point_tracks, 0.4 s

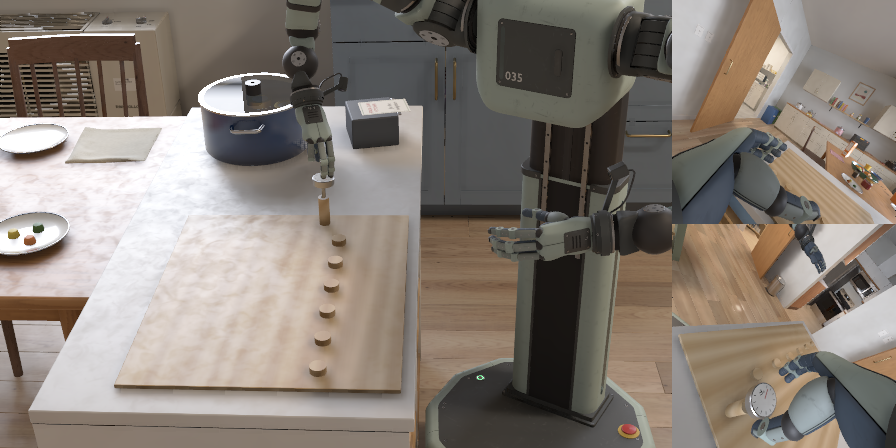R -26 -116 1936, 4 87 49, 24 47 -85, 60, tips 13 3 104, 20 76 105, 6 76 106, -8 34 55. L 262 0 1476, -70 -19 69, 70 -38 61, 71, tips 13 2 104, 17 -81 106, 3 -81 106, -11 -82 102. Base. Camera 1792, -5 -87 -49
0: (318.4, 106.5, 1.877)
1: (317.1, 155.0, 1.970)
2: (326.3, 172.3, 1.902)
3: (0.013, 0.003, 0.104)
4: (0.020, 0.076, 0.105)
5: (0.006, 0.076, 0.106)
6: (-0.008, 0.034, 0.055)
10: (582.1, 239.0, 1.394)
11: (529.2, 211.4, 1.504)
12: (493.3, 234.4, 1.449)
13: (0.013, 0.002, 0.104)
14: (0.017, -0.081, 0.106)
15: (0.003, -0.081, 0.106)
16: (-0.011, -0.082, 0.102)
base: (0.000, 0.000, 0.000)

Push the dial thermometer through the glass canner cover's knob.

0: (318.9, 115.0, 1.886)
1: (318.0, 163.8, 1.975)
2: (326.2, 179.5, 1.914)
3: (0.013, 0.008, 0.104)
4: (0.020, 0.072, 0.105)
5: (0.006, 0.071, 0.106)
10: (582.4, 239.0, 1.394)
11: (529.5, 211.4, 1.504)
12: (493.6, 234.5, 1.449)
13: (0.013, 0.003, 0.104)
15: (0.003, -0.082, 0.105)
